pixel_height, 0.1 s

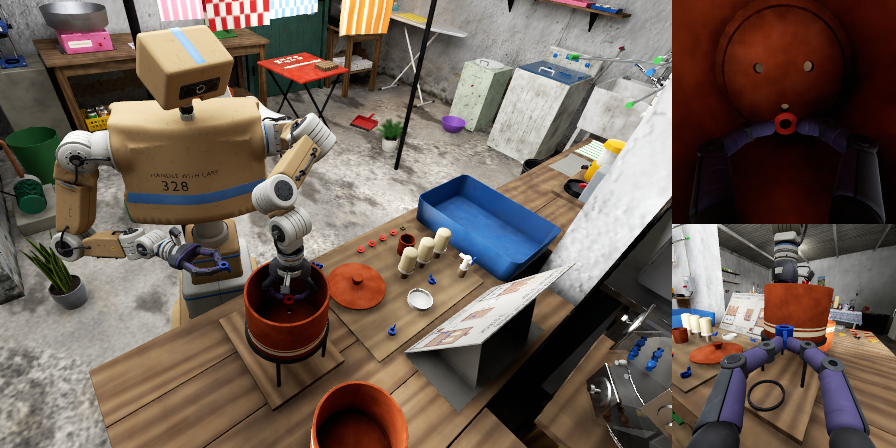R -245 715 633, 90 -13 -41, -41 -3 -91, 0, tips 0 -6 145, 0 7 146. L -51 723 543, 0 100 -4, -100 0 0, 20, tips 0 20 130, 0 -17 130. Base. Camera 907, 6 65 76, 100 -9 0

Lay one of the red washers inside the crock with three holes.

R217266192500500500500t500524485i500462472 L289308155503499500485t500496498i500506497
